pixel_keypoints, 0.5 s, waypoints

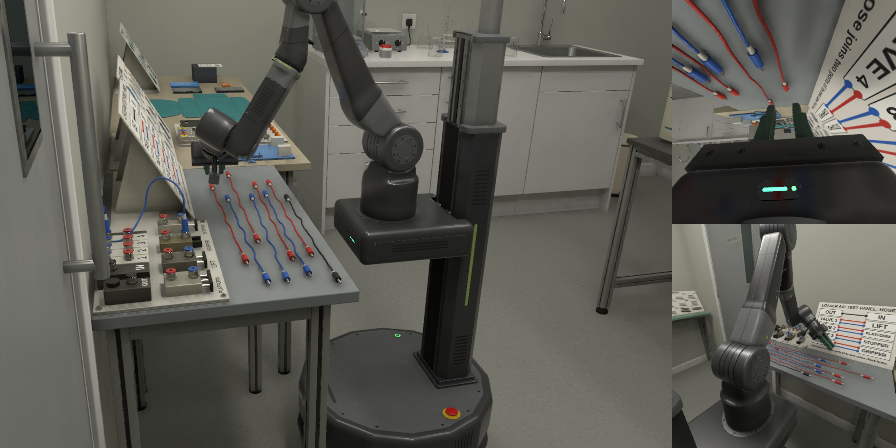R -309 -139 1674, -19 32 93, -98 5 -22, 23. Base. Camera 590, 4 -93 -38

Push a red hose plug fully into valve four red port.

R382399527386424526369425524 B500500500
